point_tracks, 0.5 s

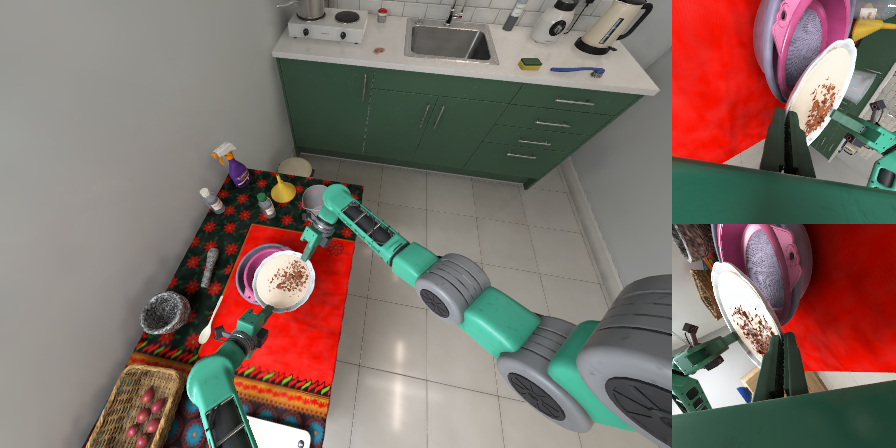R -108 124 759, -46 81 36, 46 -13 88, 4. L -198 256 689, 25 -25 94, 24 -92 -31, 4. Base. Camera 854, 0 -47 -88
0: (318.3, 231.3, 0.715)
1: (300.9, 260.5, 0.748)
2: (305.0, 258.6, 0.769)
10: (246.3, 334.4, 0.577)
11: (271.0, 303.2, 0.685)
12: (269.9, 309.4, 0.692)
base: (0.000, 0.000, 0.000)

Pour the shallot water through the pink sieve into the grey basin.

0: (317.5, 231.2, 0.713)
1: (300.8, 260.5, 0.748)
2: (304.4, 258.8, 0.766)
10: (245.4, 333.5, 0.575)
11: (270.8, 303.4, 0.684)
12: (269.8, 308.7, 0.690)
